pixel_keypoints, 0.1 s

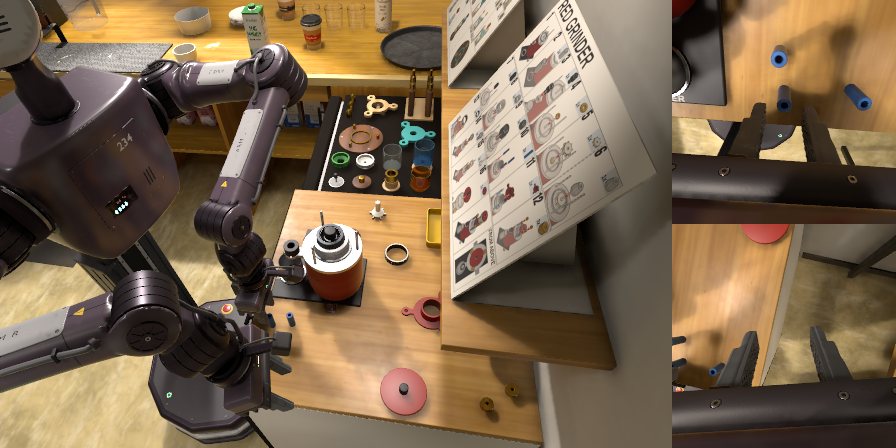R -83 258 656, 44 55 71, 14 74 -65, 47. L -151 186 893, 7 65 76, -16 76 -63, 33. Base. Camera 856, -7 -65 -76

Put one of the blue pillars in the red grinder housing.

R401706500446710500448773500 L418582504 B500500500
